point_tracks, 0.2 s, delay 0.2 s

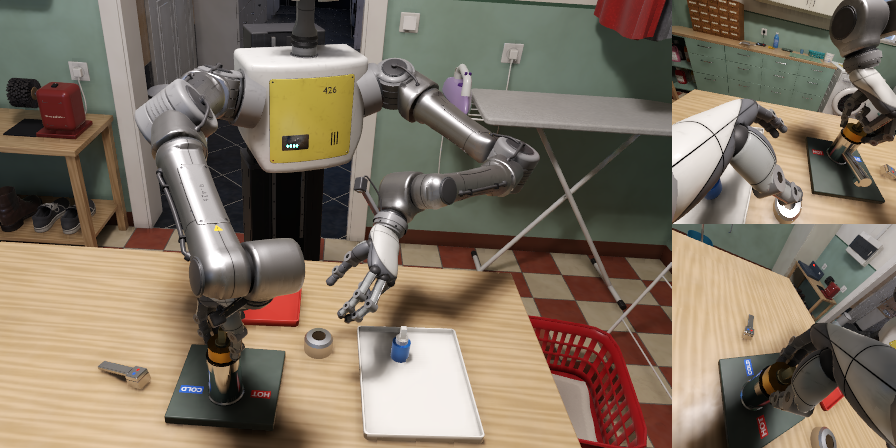R -182 194 888, -5 85 52, -69 -41 60, 40, tips 14 22 134, 27 79 135, 7 79 135, -11 45 61. L 5 127 978, -71 68 17, -30 -51 80, 85, tips 10 -1 134, 26 -101 136, 7 -102 135, -11 -43 71. Base. Camera 773, 6 -85 -52
0: (218.0, 283.6, 0.826)
1: (233.2, 352.7, 0.870)
2: (212.1, 332.7, 0.906)
3: (0.014, 0.022, 0.134)
4: (0.027, 0.079, 0.135)
5: (0.007, 0.079, 0.135)
6: (-0.011, 0.045, 0.061)
10: (386.9, 248.7, 0.958)
11: (329.4, 276.7, 1.020)
12: (347.4, 313.0, 0.936)
13: (0.010, -0.001, 0.134)
14: (0.026, -0.101, 0.136)
15: (0.007, -0.102, 0.135)
16: (-0.011, -0.043, 0.071)
base: (0.000, 0.000, 0.000)

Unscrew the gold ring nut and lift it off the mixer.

0: (218.4, 283.5, 0.826)
1: (236.8, 341.7, 0.892)
2: (208.2, 342.5, 0.887)
3: (0.020, 0.070, 0.114)
4: (0.023, 0.052, 0.127)
5: (0.006, 0.055, 0.126)
6: (-0.011, 0.047, 0.060)
10: (387.1, 248.8, 0.958)
11: (329.6, 276.9, 1.020)
12: (347.7, 313.1, 0.936)
13: (0.011, -0.001, 0.134)
14: (0.026, -0.102, 0.136)
16: (-0.011, -0.043, 0.070)
